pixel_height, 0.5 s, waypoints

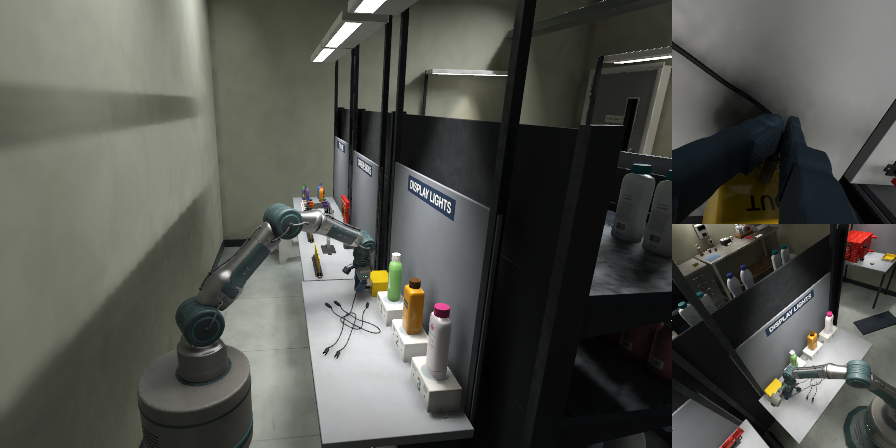R 109 751 1565, -4 95 32, -23 -32 92, 3. Base. Camera 776, 0 29 96, 100 -2 0

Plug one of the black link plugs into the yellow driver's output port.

R357287025501501500516 B500500500
